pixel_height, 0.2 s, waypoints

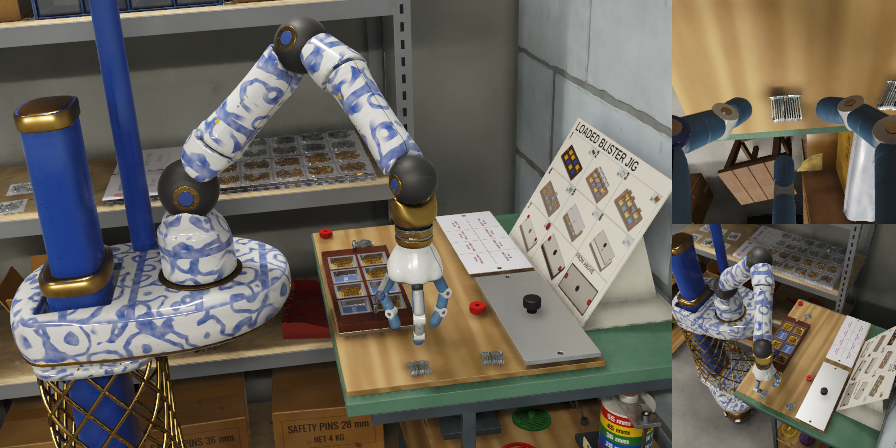R 87 678 1167, -1 100 -1, 87 0 -49, 56, tips 0 -36 147, 31 18 147, -31 18 147. Base. Camera 766, -3 39 92, 100 6 0

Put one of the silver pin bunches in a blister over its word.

R420340076501487500499t500500500i500501500m500500500 B500500500
